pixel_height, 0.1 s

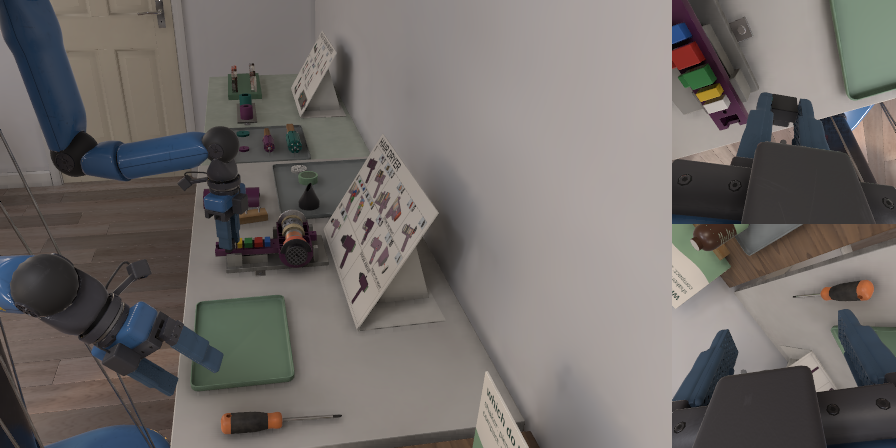R -198 588 626, 69 72 10, -72 65 24, 94. L -230 684 1143, 0 100 -1, -36 -1 -93, 23. Base. Camera 802, 0 49 87, 100 -1 0

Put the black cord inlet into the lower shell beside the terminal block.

R188371214500500500500 L224227118501465500477 B500500500
